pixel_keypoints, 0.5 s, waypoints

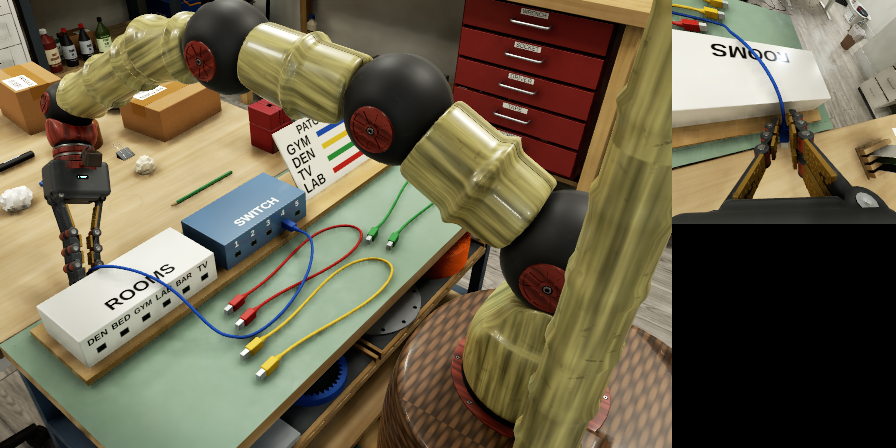R -398 77 926, 15 98 -13, -72 2 -69, 13. Base. Camera 670, 0 -80 -60

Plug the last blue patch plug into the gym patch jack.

R232425436256538456244542463 B500500500
